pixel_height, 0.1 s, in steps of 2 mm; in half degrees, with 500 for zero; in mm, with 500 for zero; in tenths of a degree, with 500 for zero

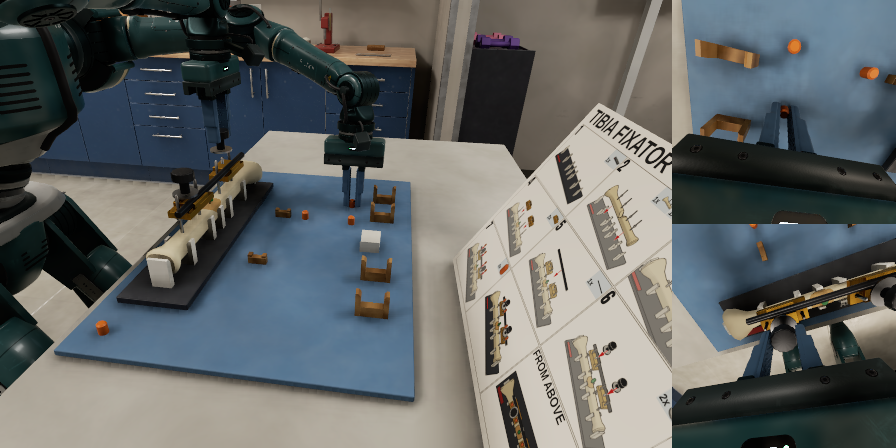R -199 216 732, 0 100 0, -23 0 -97, 30. L 39 359 771, -1 99 -11, -99 0 15, 11. Base. Camera 1225, 1 47 88, 100 -2 0

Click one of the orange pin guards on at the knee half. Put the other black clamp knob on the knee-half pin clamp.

R219134502500500503488 L351199433500500500489
